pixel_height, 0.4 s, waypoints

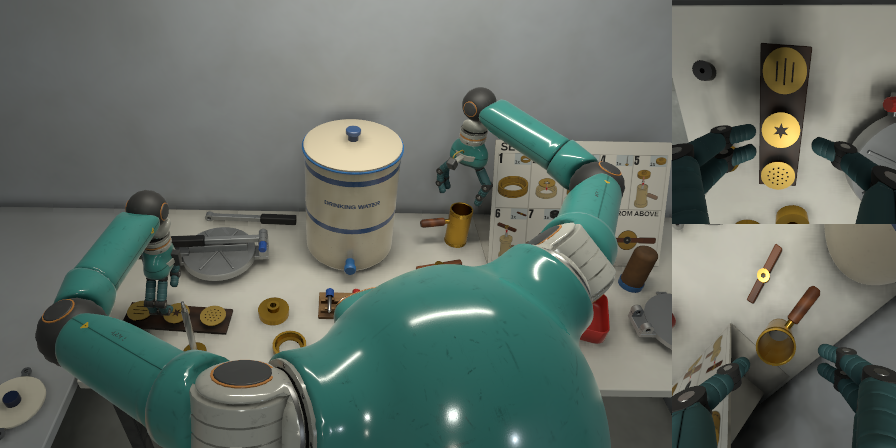R 315 759 1042, 0 100 0, -75 0 66, 74, tips 0 -46 146, 12 45 147, -12 45 147. L -340 839 768, -1 100 0, 6 0 100, 55, tips 0 37 135, 12 -36 136, -12 -36 136. Base. Camera 906, 1 64 77, 100 -1 0

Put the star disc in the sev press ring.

R460192147500500500501t500500500i500500500m500500500 L176312021500500500501t500500500i500500500m500500500 B500500500
